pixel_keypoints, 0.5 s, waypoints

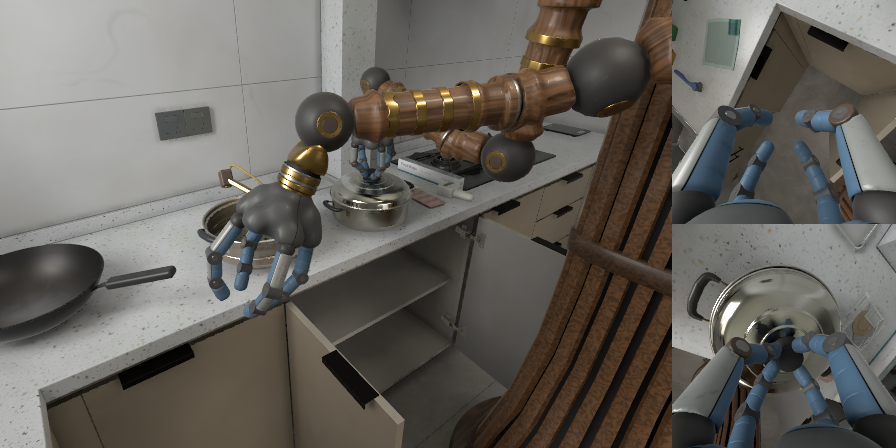R 109 -167 1273, 1 76 65, 91 -28 31, 33, tips 0 -18 178, 29 0 178, 0 34 178, -21 0 178. L -136 107 621, -43 88 21, -40 -39 83, 52, tips 0 36 179, 36 0 179, 0 -35 179, -35 0 179. Camera 1433, 0 -88 -47

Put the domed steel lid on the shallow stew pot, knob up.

R536369501525423500543416502t500499500i502500500m500502500r499500501 L442500500406583503416623496t500500500i500500500m500500500r500500500
